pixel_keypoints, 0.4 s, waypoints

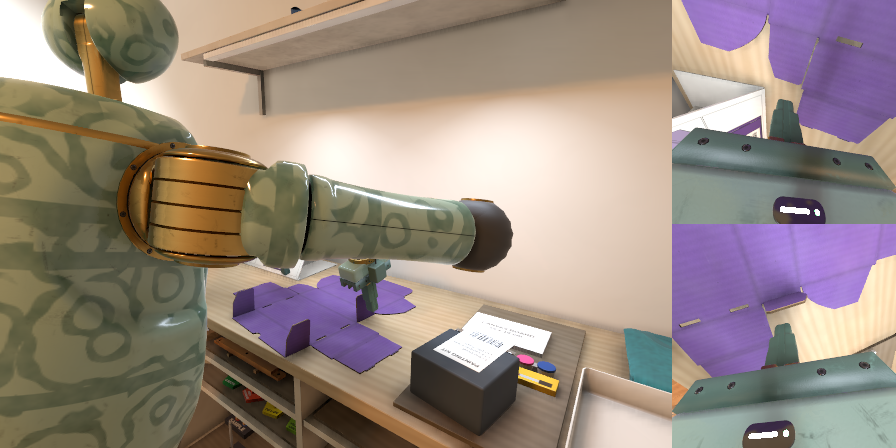R 80 179 778, 19 91 36, 72 -38 58, 0. L -147 133 1018, 10 88 47, -73 38 -57, 0. Base. Camera 394, -1 -98 -21

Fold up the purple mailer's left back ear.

R523569521529640520535633519 L444529510 B500500500
